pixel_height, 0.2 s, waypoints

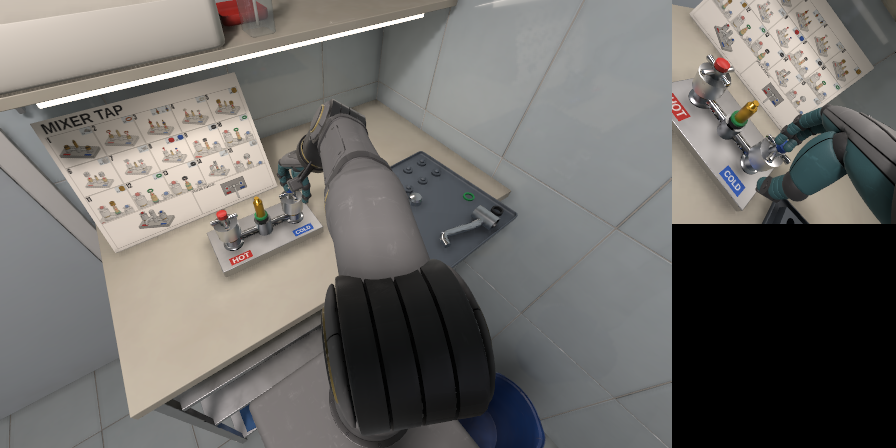R -79 424 443, -1 100 0, -67 -1 74, 40, tips 13 13 105, 20 65 105, 5 67 105. Base. Head -34 50. Camera 591, 0 76 64, 100 0 0

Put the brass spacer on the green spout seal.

R331202152500502500494t500501500i500499500m500499500 B500500500 E499500
